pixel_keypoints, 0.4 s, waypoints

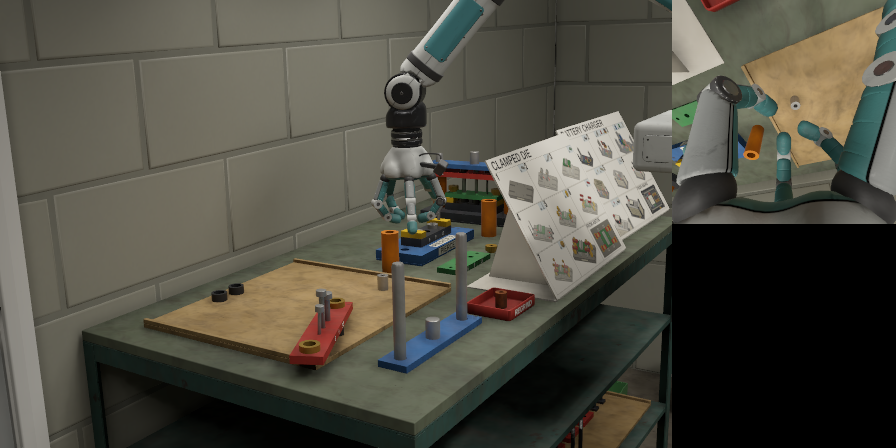R 142 -5 1652, 5 97 23, -94 -4 34, 33, tips 0 -25 133, 113 -36 129, 14 19 133, -15 20 132, -113 -37 129. Base. Camera 544, -4 -97 -23

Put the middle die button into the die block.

R543456528557546523532541532t500500500i500500500m500500500r501499500l500500500 B500500500
